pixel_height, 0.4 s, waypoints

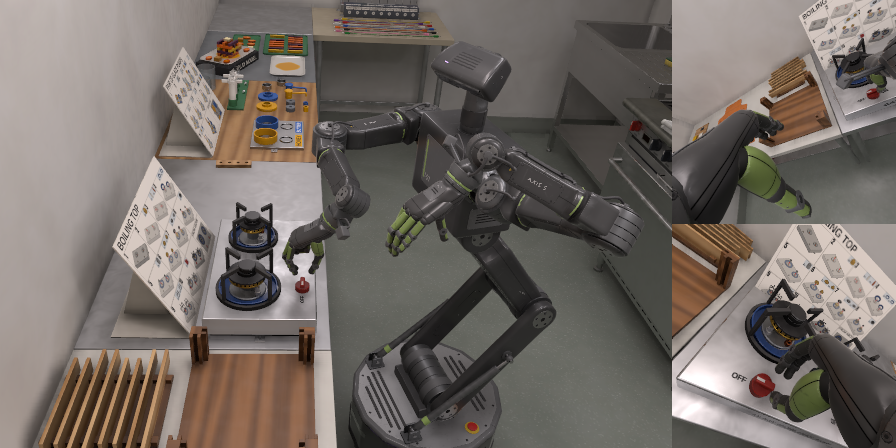R -29 941 1222, -2 100 -3, -100 -2 3, 24, tips 14 28 124, 23 67 125, 6 67 125, -10 41 59, -22 41 54. L 203 707 1029, 0 100 0, 95 0 31, 96, tips 15 12 123, 21 -106 124, 4 -106 125, -13 -107 122, -28 -104 102. Base. Camera 1060, 3 55 83, 100 -5 0

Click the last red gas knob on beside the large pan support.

R302235175503500498501t500499500i500501500m500501500r500500505l501497504 L416239353500500500500 B500500500
